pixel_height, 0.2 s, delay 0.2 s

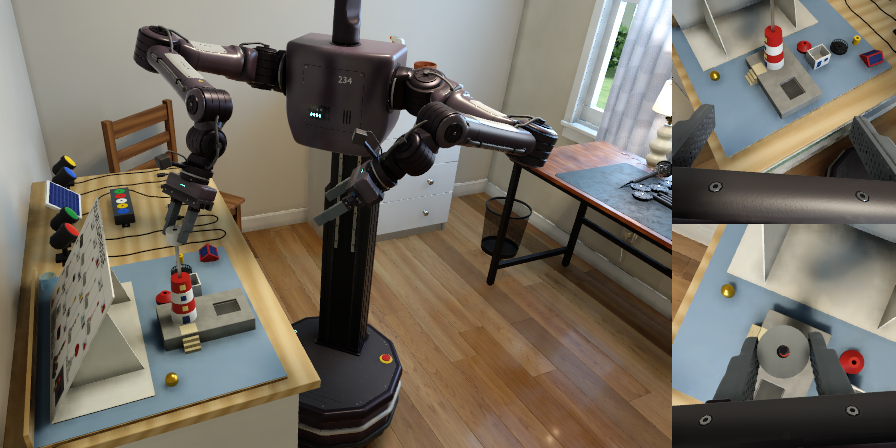R -314 606 988, -30 87 -38, -79 0 61, 39. L 7 514 971, -77 63 10, 17 4 99, 110. Base. Camera 879, 3 50 87, 100 -5 0

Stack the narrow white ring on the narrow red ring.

R176243245500507500461 B500500500
